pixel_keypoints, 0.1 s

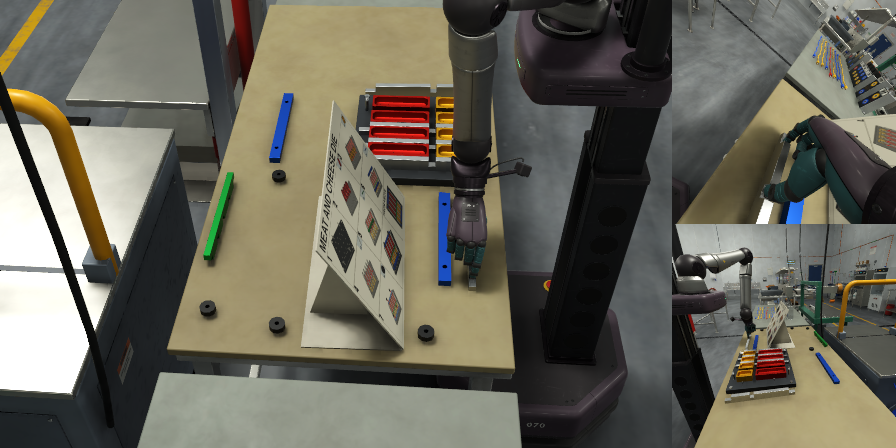R 274 72 1604, 4 72 70, -9 70 -71, 46, tips 15 3 125, 15 83 125, 7 43 73, -10 40 65, -21 39 59. Base. Camera 2058, -3 -72 -70

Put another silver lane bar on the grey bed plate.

R640488500634538496635565503t502530498i503471495m500500497r500500497l501500498
